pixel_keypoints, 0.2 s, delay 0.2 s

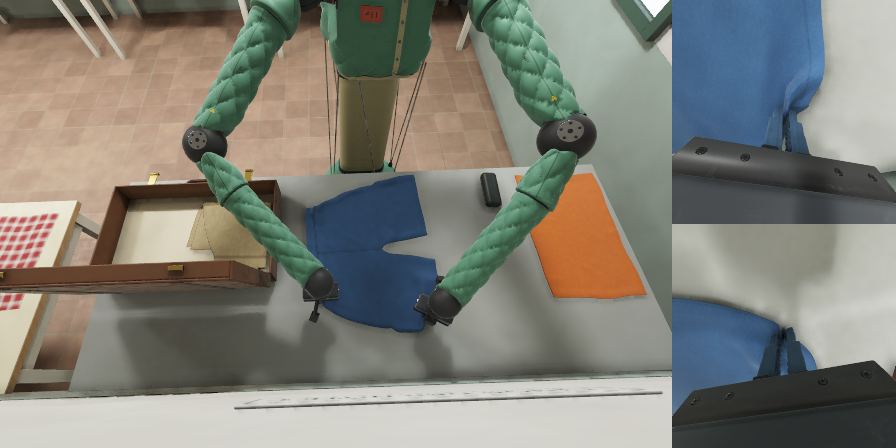R -46 257 1073, 1 44 90, -100 4 0, 9. L 302 303 1040, 2 44 90, 88 41 -22, 6. Base. Camera 1894, -2 -43 -90

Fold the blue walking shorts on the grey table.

R483582489488598489482598489 L599602483592618485587615483 B500500500
